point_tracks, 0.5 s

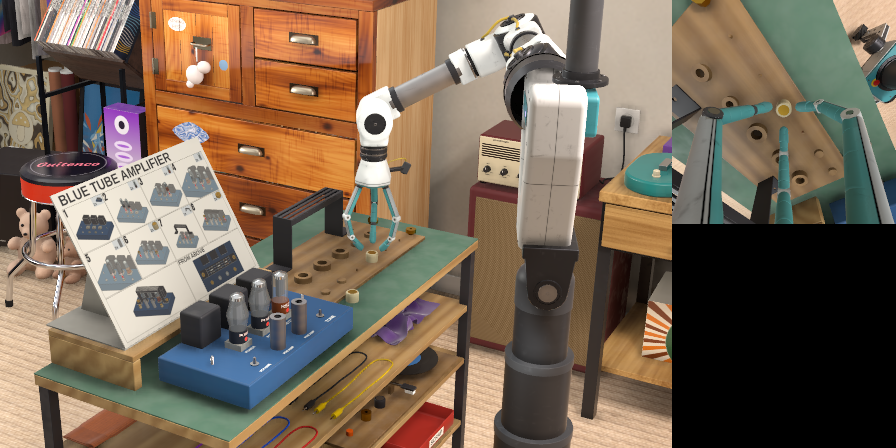R 81 44 2458, -1 93 37, -10 36 -93, 41, tips 0 -27 199, 23 14 199, -23 13 199. Base. Camera 992, 1 -93 -37
0: (371.9, 192.5, 2.414)
1: (371.8, 237.4, 2.486)
2: (369.9, 247.7, 2.430)
3: (0.000, -0.027, 0.199)
4: (0.023, 0.014, 0.199)
5: (-0.023, 0.013, 0.199)
base: (0.000, 0.000, 0.000)

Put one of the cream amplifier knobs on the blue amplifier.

0: (371.4, 202.7, 2.423)
1: (371.6, 247.1, 2.495)
2: (369.7, 257.7, 2.439)
4: (0.024, 0.014, 0.199)
5: (-0.024, 0.013, 0.199)
